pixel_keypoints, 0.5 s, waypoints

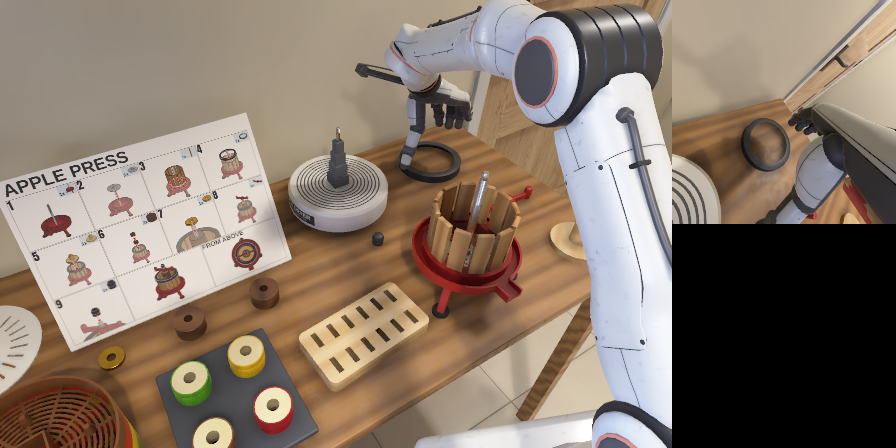R 204 -184 1067, 6 75 66, 54 -58 61, 136, tips 21 -33 164, 30 165 167, 6 165 167, -18 166 162, -40 162 135. Base. Camera 711, 0 -72 -69

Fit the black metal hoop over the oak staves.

R597315582586407576600358578t500500501i500499500m500500500r500501500l500500500 B500500500
